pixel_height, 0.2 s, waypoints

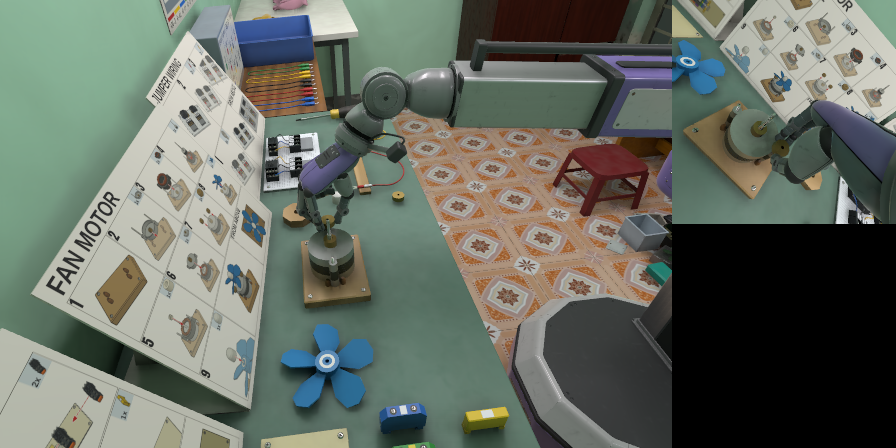R -45 452 539, 1 100 -1, -95 1 -31, 18, tips 15 31 121, 23 63 123, 6 64 123, -9 31 75, -17 32 66. Base. Camera 538, -4 65 76, 100 7 0

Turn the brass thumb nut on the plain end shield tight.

R327220086501557501486t502513496i499493498m499490496r500499496l501500496 B500500500
